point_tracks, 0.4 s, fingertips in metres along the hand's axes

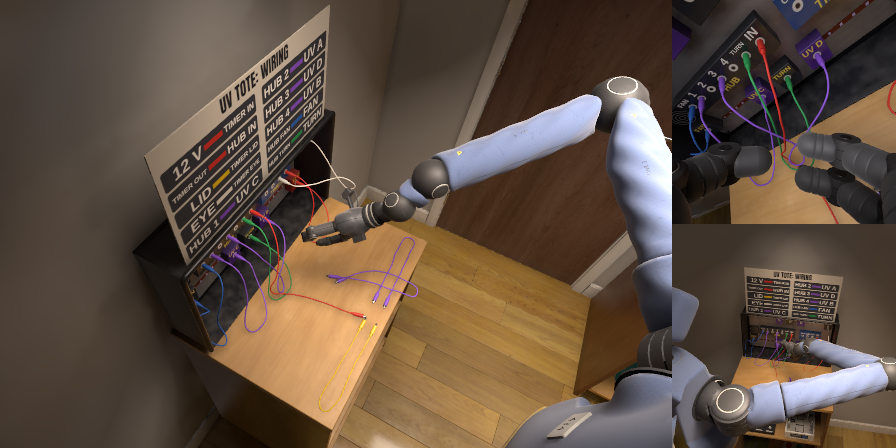R -62 37 1143, -79 30 53, 55 0 83, 19, tips 0 -21 158, 15 20 160, -15 20 160. Base. Camera 1132, 7 -61 -79
0: (348.2, 223.3, 1.079)
1: (306.8, 237.2, 1.126)
2: (315.7, 236.8, 1.159)
3 thumb: (0.000, -0.021, 0.158)
4 index: (0.015, 0.020, 0.160)
5 middle: (-0.015, 0.020, 0.160)
base: (0.000, 0.000, 0.000)

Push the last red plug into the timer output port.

0: (343.8, 241.1, 1.018)
1: (313.5, 256.6, 1.104)
2: (327.0, 256.8, 1.124)
3 thumb: (0.000, -0.022, 0.158)
4 index: (0.015, 0.019, 0.160)
5 middle: (-0.015, 0.021, 0.160)
base: (0.000, 0.000, -0.001)
